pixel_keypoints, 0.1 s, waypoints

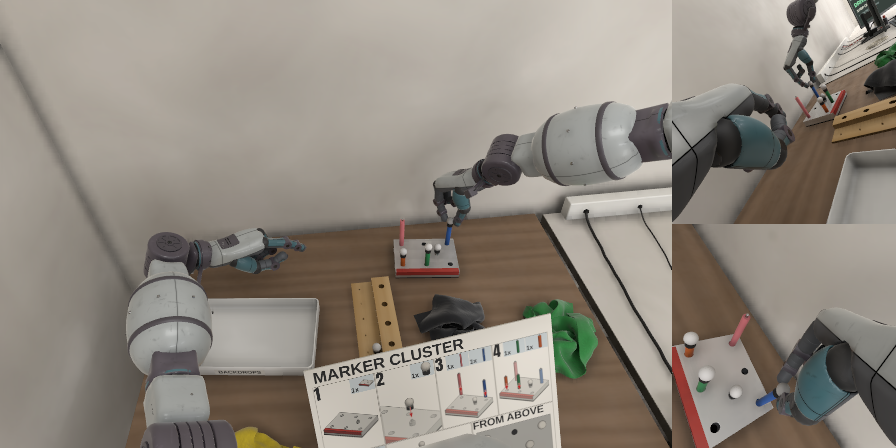R 289 -16 1216, 8 75 65, -58 -50 65, 3, tips 14 41 152, 25 73 154, 9 56 79. L -146 99 1122, 47 45 76, -70 71 2, 0, tips 44 -96 117, 40 -136 150, 8 -50 80. Base. Camera 931, -6 -74 -66

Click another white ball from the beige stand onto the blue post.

R616433501614493503610488499t501504499i501496499m500500501 L406530501t500500500i500500500m500500500 B500500500
